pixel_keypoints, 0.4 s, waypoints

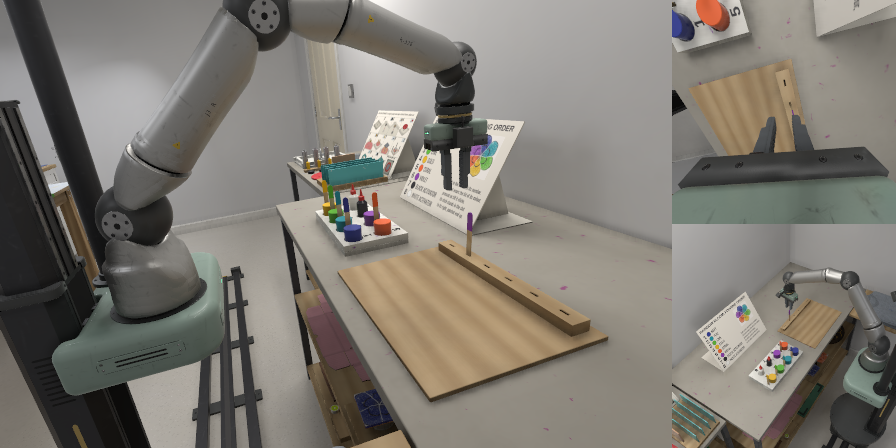R 244 -84 765, 11 94 33, 99 -15 8, 23. Base. Camera 383, -11 -94 -33

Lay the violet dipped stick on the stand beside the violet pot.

R630373483621466480640460489 B500500500
